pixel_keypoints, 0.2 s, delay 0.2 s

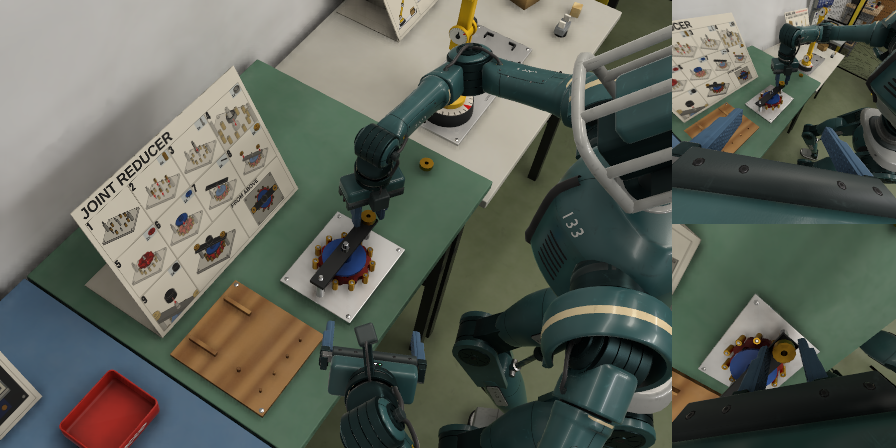R 62 -15 1582, -4 57 82, 93 -29 24, 39. L 52 158 1166, 4 -40 91, 99 13 1, 110. Base. Camera 1363, 4 -57 -82

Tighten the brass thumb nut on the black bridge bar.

R535428500528505494534469506 L535739500
